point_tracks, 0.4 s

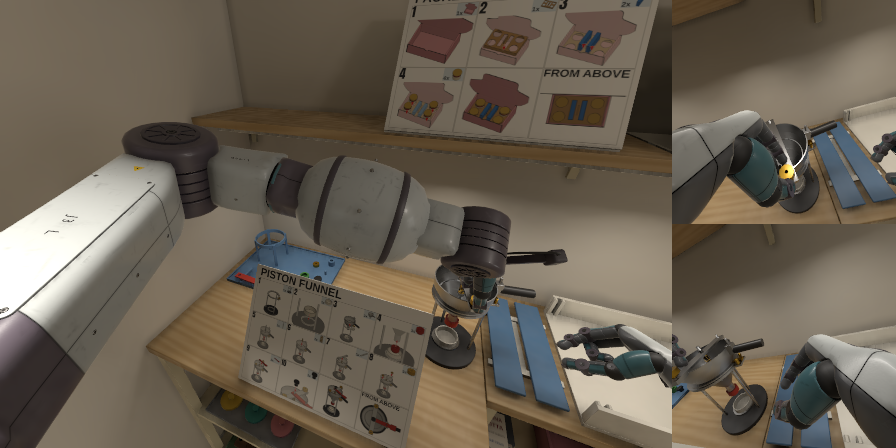R 491 272 552, -68 37 63, 46 -46 76, 10, tips 21 37 153, 23 80 154, 8 54 93. L 298 154 564, 26 85 45, -21 51 -84, 14, tips 21 -33 153, 23 -82 155, 8 -54 92. Base. Camera 695, 0 -85 -52
0: (652.5, 348.8, 0.477)
1: (571.5, 359.0, 0.541)
2: (568.4, 347.0, 0.564)
3: (0.021, 0.037, 0.153)
4: (0.023, 0.080, 0.154)
5: (0.008, 0.054, 0.093)
10: (473.3, 249.9, 0.510)
11: (476.5, 301.2, 0.550)
12: (472.8, 289.5, 0.579)
13: (0.021, -0.033, 0.153)
14: (0.023, -0.082, 0.155)
15: (0.008, -0.054, 0.092)
base: (0.000, 0.000, 0.000)

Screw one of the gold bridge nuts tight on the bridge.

0: (653.3, 349.0, 0.476)
1: (572.2, 359.1, 0.541)
2: (568.9, 347.1, 0.564)
3: (0.021, 0.036, 0.153)
10: (482.1, 257.1, 0.490)
11: (482.0, 301.2, 0.550)
12: (468.7, 290.5, 0.576)
13: (0.022, -0.034, 0.153)
14: (0.023, -0.081, 0.155)
